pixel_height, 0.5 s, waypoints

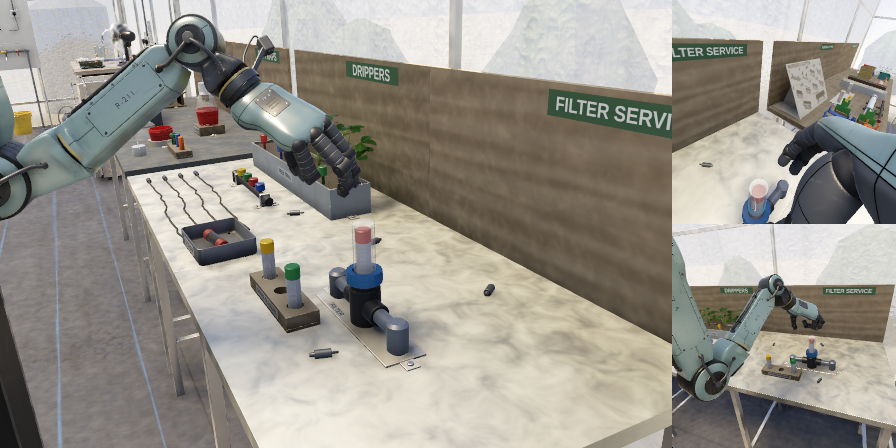R -29 242 860, 31 90 30, 70 0 -72, 73, tips 19 10 148, 31 102 150, 8 102 150, -13 48 80. Base. Camera 500, -2 35 94, 100 5 0

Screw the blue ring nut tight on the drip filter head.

done
